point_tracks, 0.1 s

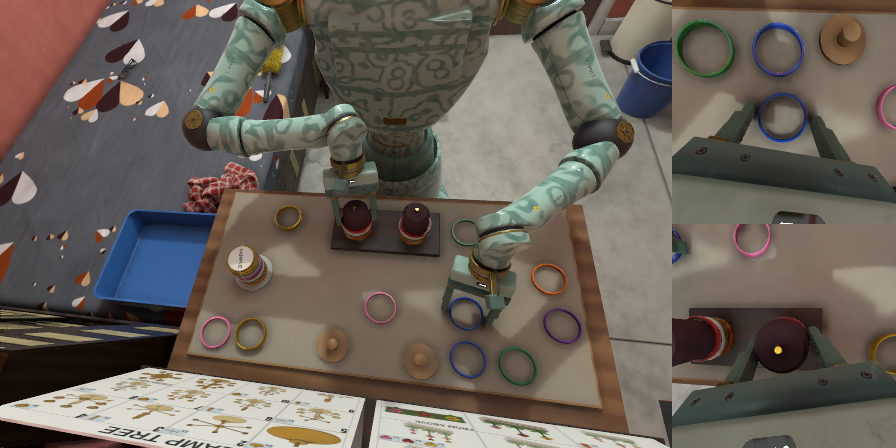R 45 -16 807, 15 79 60, -99 14 7, 67. L 268 179 733, -5 78 63, -92 -28 28, 78. Base. Camera 785, -12 -46 -88
0: (348.1, 169.0, 0.735)
1: (374.5, 212.9, 0.804)
2: (336.1, 218.5, 0.809)
10: (484.3, 269.8, 0.658)
11: (442.1, 302.2, 0.747)
12: (491.0, 319.1, 0.719)
base: (0.000, 0.000, 0.000)

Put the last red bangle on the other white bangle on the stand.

0: (348.2, 169.6, 0.737)
1: (373.7, 213.4, 0.806)
2: (337.1, 218.8, 0.811)
10: (484.2, 270.2, 0.659)
11: (442.0, 302.5, 0.748)
12: (490.9, 319.4, 0.720)
